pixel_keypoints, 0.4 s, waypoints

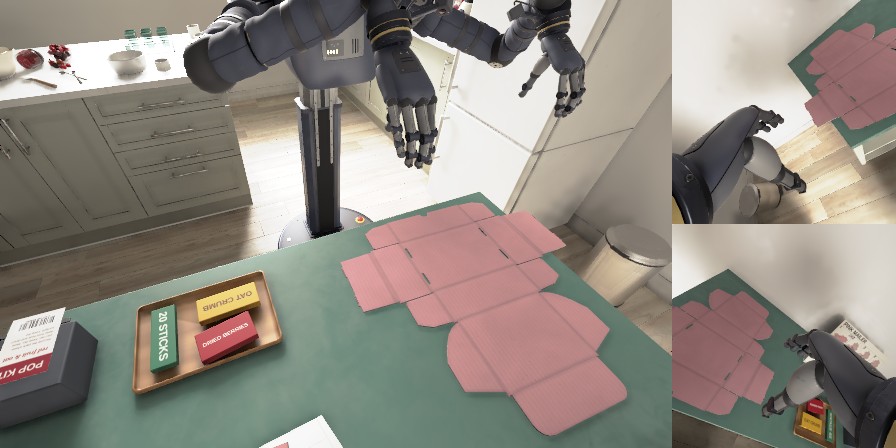R 116 -139 523, 0 71 70, 37 65 -66, 96, tips 15 -9 124, 21 104 125, 4 106 126, -12 102 122, -28 102 104. L 487 -291 752, -1 71 70, -36 -65 66, 96, tips 15 9 124, 21 -104 125, 4 -106 126, -12 -103 122, -28 -102 104. Base. Camera 1419, 0 -72 -70

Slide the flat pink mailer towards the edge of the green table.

R564372577541434559569491584t500504502i500499501m500498499r500499500l500499501 L734298480688357480724392490t499496501i500501501m500503500r500501500l500501501 B500500500
